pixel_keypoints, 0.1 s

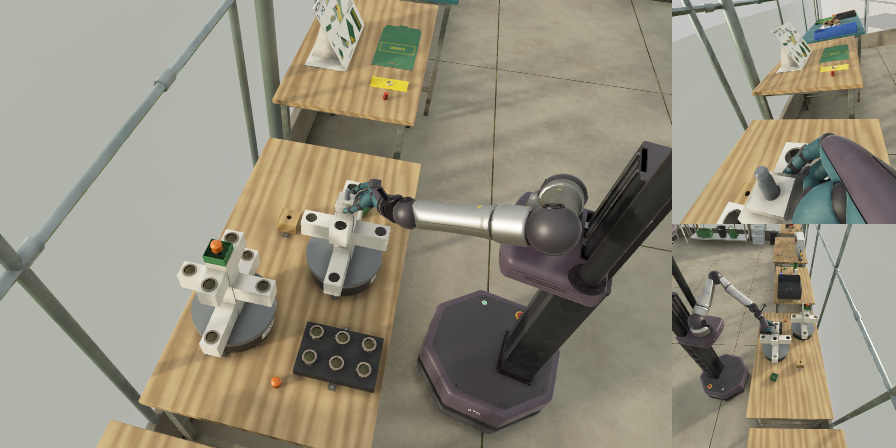R 40 -65 1360, -76 27 60, 23 -74 63, 35, tips 16 13 124, 14 80 125, 6 45 63, -10 43 56, -22 41 51. Base. Camera 1359, 2 -63 -78

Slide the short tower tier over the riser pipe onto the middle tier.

R547445501512472504514458497t501509499i501491499m500500500r500499500l501499501 B500500500
